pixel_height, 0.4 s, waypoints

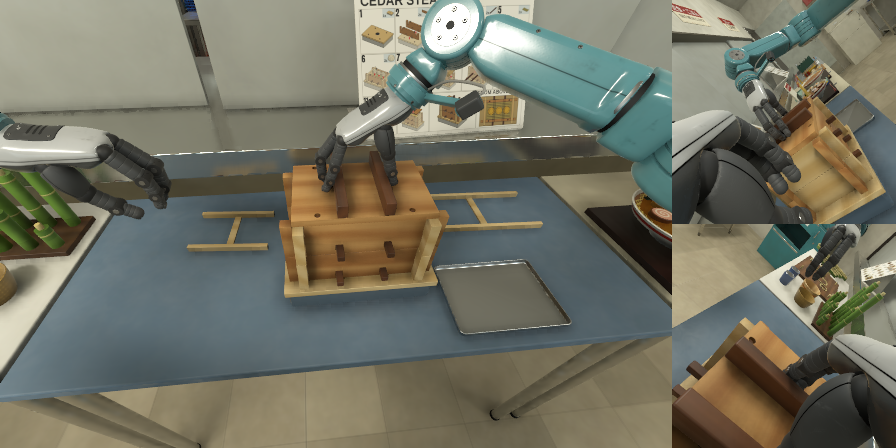R 37 271 377, -1 100 -1, -100 -1 -8, 92, tips 15 -9 124, 23 100 126, 6 96 126. L -250 243 286, 39 91 11, -88 40 -26, 23, tips 15 -28 125, 24 -66 125, 6 -66 125. Base. Head -5 45. Camera 500, 0 70 71, 100 0 0

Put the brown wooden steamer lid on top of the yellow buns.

R361161259499500500499t500501500i500501499m500501500 L145202256500500500501t500500500i500500500m500500500 B500500500 E500500
